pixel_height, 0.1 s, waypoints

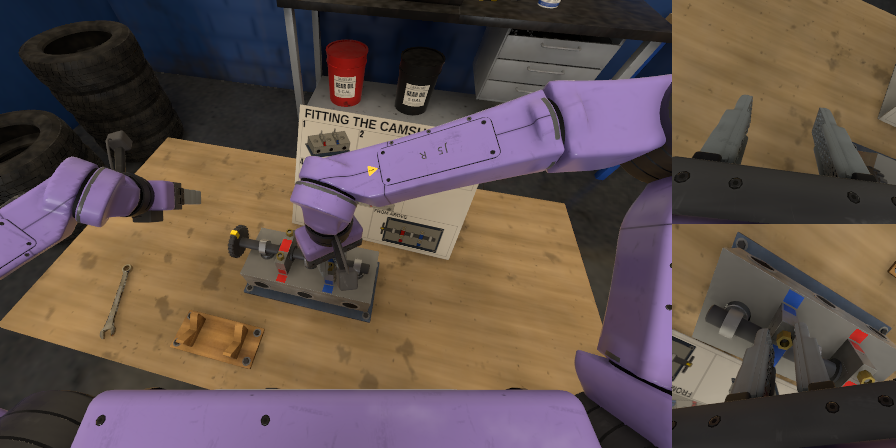R -11 456 216, -1 100 0, -89 0 -46, 22. L -329 434 360, 0 79 62, 100 0 0, 58. Base. Head 0 56. Camera 611, 0 83 56, 100 0 0

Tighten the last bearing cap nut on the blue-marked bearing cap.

R329263155500574499478 L179197177500501501500 B500500500 E504499
